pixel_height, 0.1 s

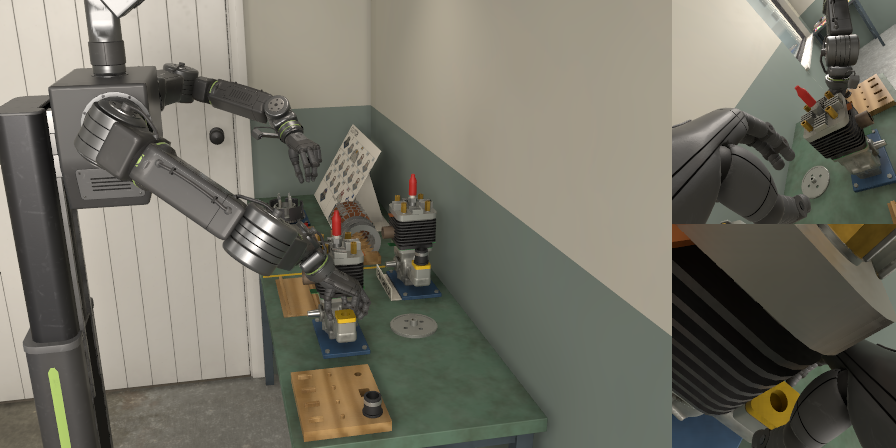R 8 681 1331, 0 100 1, 98 0 17, 50, tips 12 8 104, 20 70 105, 6 71 105, -9 34 51, -19 34 46. L -82 465 1635, 17 95 -26, -51 31 80, 32, tips 13 -17 104, 20 -62 105, 5 -61 105, -9 -34 56, -18 -33 50. Base. Camera 776, -1 34 94, 100 2 0

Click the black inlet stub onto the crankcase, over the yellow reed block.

R344311100500500500501t500499500i500500500m500500500r500500501l501500503 L305177311500500500501t500500500i500500500m500501500r500500500l500500500 B500500500
